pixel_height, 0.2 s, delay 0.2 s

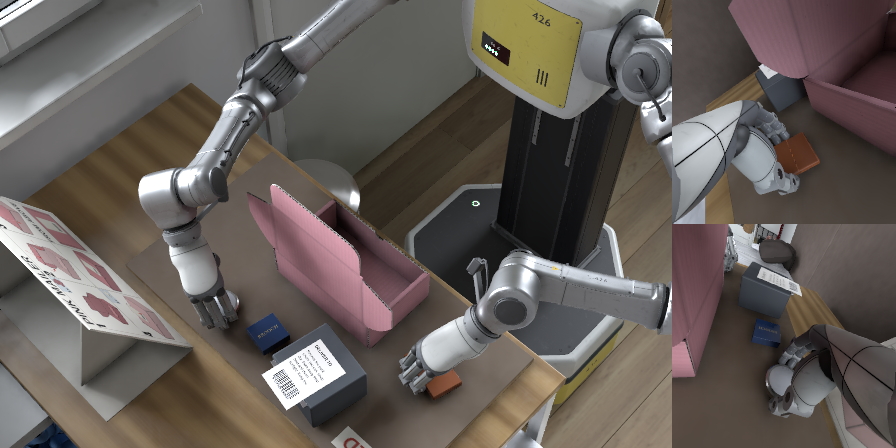R -256 1561 935, 16 99 4, 26 -1 -97, 54, tips 13 14 134, 25 83 135, 7 86 135, -11 81 131. L 101 1561 804, -8 99 15, 88 0 48, 57, tips 12 -13 134, 25 -85 136, 6 -86 135, -11 -84 131. Base. Camera 1591, -3 82 57, 100 4 0

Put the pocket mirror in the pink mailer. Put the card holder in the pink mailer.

R222290057502502499483t501520497i499488498m500492498r500498500 L429360041500500500482t501481498i499511499m500506499r500503499 B500500500
